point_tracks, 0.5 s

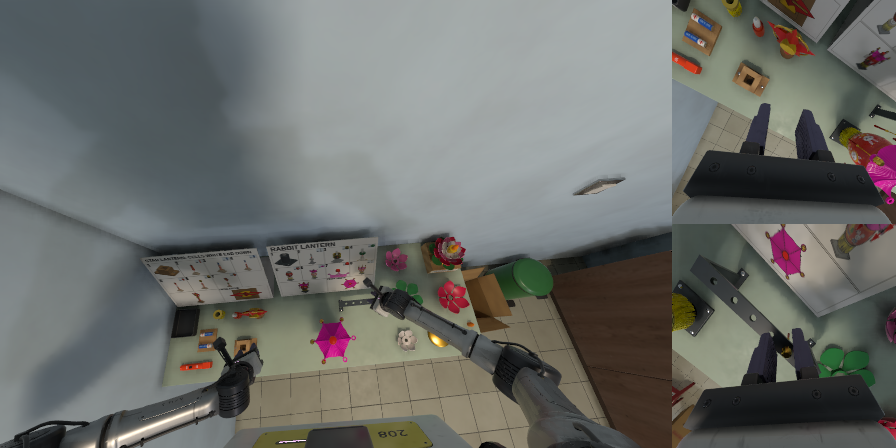R 152 299 893, -32 21 92, 50 -79 35, 22. L -279 412 712, -18 3 98, 90 -41 18, 34. Base. Camera 1058, 0 -40 -91
0: (389.4, 301.3, 0.782)
1: (370.7, 302.7, 0.886)
2: (375.4, 293.1, 0.901)
10: (238.1, 376.9, 0.594)
11: (255.5, 348.2, 0.717)
12: (239.1, 356.9, 0.708)
base: (0.000, 0.000, 0.000)

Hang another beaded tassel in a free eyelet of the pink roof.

0: (389.3, 301.4, 0.787)
1: (371.5, 301.2, 0.892)
2: (374.6, 294.7, 0.902)
10: (238.2, 377.0, 0.594)
11: (255.5, 348.3, 0.717)
12: (239.2, 357.0, 0.708)
